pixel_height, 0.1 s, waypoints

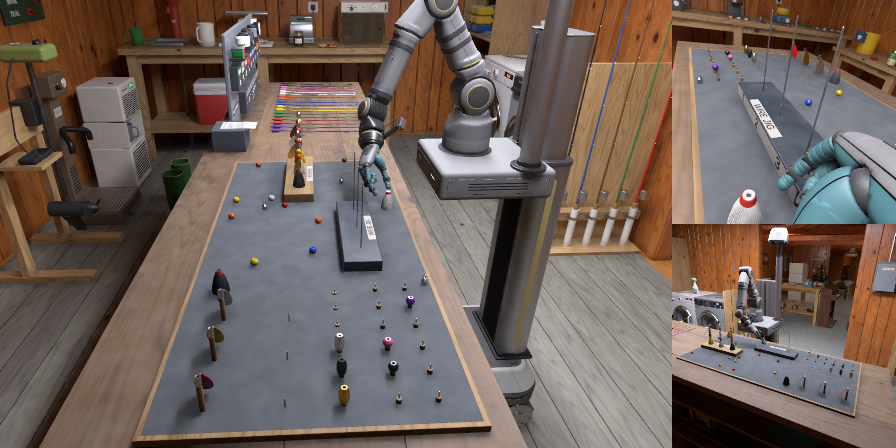R 114 476 1098, 42 83 -37, -66 0 -75, 26, tips 12 13 104, 13 66 105, 5 37 63. Base. Camera 535, 0 46 89, 100 0 0

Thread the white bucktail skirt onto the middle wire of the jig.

R383195042500500500501t500500500i501500500m500500499 B500500500
